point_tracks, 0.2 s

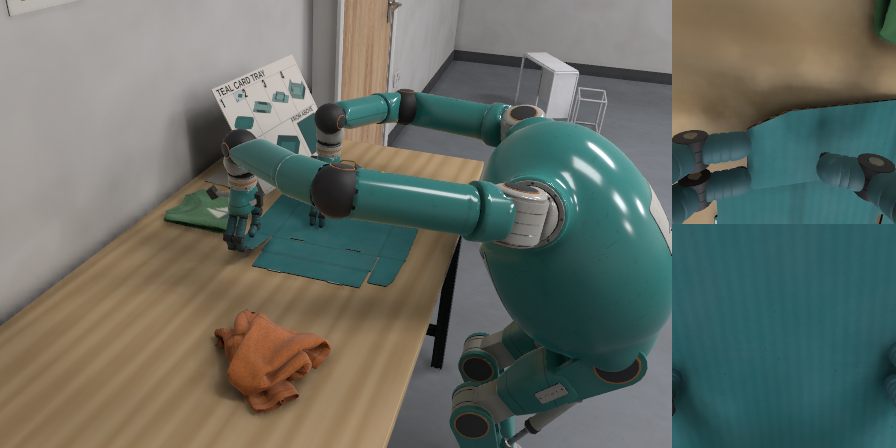R -22 -41 1580, -3 87 48, -31 45 -84, 126, tips 0 -75 145, 12 74 146, -12 74 146. L -198 41 1400, -2 85 53, 30 -50 81, 36, tips 0 27 129, 12 -26 130, -12 -26 130. Base. Camera 1548, 3 -87 -48
0: (327.5, 162.7, 1.522)
1: (335.3, 194.7, 1.641)
2: (316.3, 219.7, 1.519)
3: (0.000, -0.075, 0.145)
4: (0.012, 0.074, 0.146)
5: (-0.012, 0.074, 0.146)
10: (242.8, 194.6, 1.336)
11: (251.3, 235.0, 1.423)
12: (240.7, 248.4, 1.377)
13: (0.000, 0.027, 0.129)
14: (0.012, -0.026, 0.130)
15: (-0.012, -0.026, 0.130)
base: (0.000, 0.000, 0.000)

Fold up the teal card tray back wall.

0: (327.1, 165.8, 1.525)
1: (334.8, 197.9, 1.641)
2: (317.1, 221.8, 1.527)
3: (0.000, -0.070, 0.148)
4: (0.012, 0.072, 0.147)
5: (-0.012, 0.071, 0.148)
10: (244.3, 192.4, 1.341)
11: (251.1, 235.1, 1.420)
12: (243.3, 244.6, 1.386)
14: (0.012, -0.021, 0.129)
15: (-0.012, -0.022, 0.129)
